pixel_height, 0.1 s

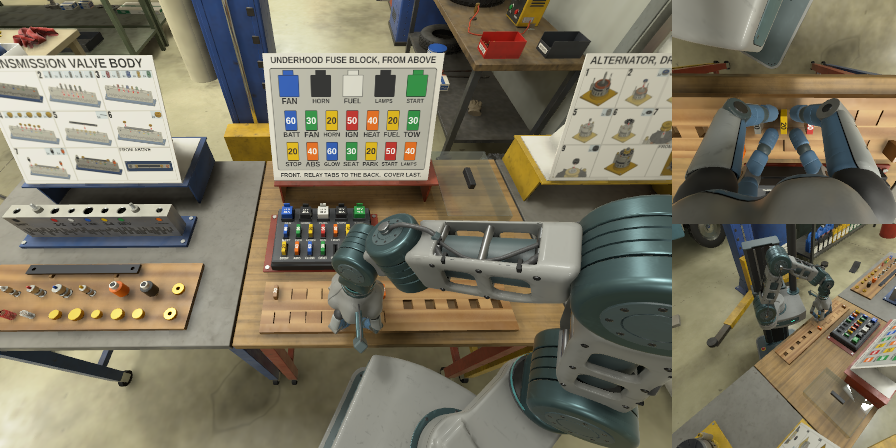R 39 633 210, 0 100 0, -72 0 70, 29, tips 0 -24 157, 24 0 158, 0 24 157, -24 0 158. Base. Head 29 54. Camera 676, 0 81 58, 100 0 0

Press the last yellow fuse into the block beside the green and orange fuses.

R353312043500500500490t500505500i495500500m500495500r506500500
